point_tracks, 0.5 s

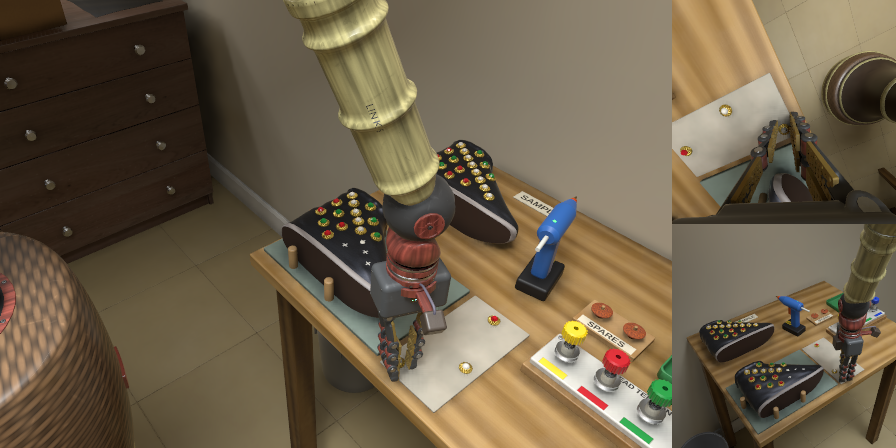R 94 195 826, 0 78 63, -96 17 -22, 19. Camera 694, 0 -78 -63
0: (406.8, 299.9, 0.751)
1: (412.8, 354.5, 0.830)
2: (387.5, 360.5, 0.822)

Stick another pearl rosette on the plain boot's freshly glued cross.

0: (400.3, 230.8, 0.730)
1: (405.6, 294.4, 0.808)
2: (381.7, 298.0, 0.802)
